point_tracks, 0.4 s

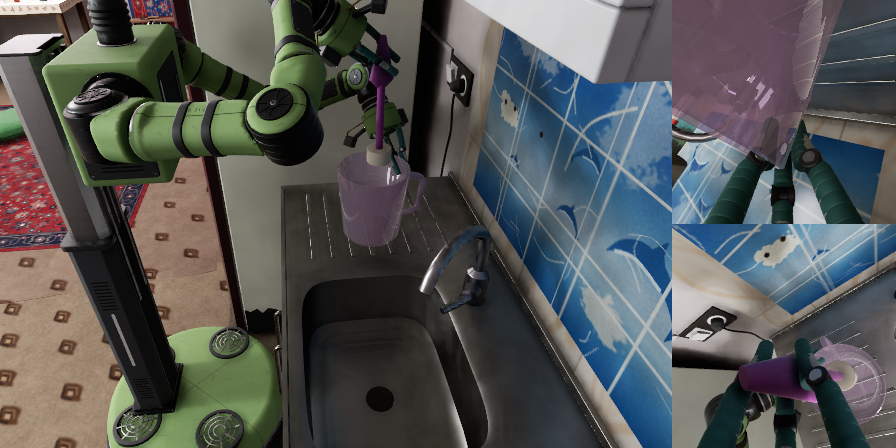R 101 -298 876, 78 37 51, 15 68 -72, 24. L 149 -127 1062, 37 93 -6, 2 6 100, 13. Camera 826, -1 -81 -59
0: (339.3, 27.3, 0.816)
1: (385.9, 59.6, 0.892)
2: (391.3, 69.7, 0.860)
10: (380.6, 119.4, 1.070)
11: (399.3, 168.8, 1.078)
12: (401.1, 166.2, 1.046)

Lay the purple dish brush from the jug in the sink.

0: (340.6, 29.4, 0.790)
1: (388.7, 69.7, 0.856)
2: (391.5, 73.4, 0.840)
10: (380.4, 119.6, 1.070)
11: (399.6, 168.7, 1.076)
12: (400.9, 166.5, 1.048)
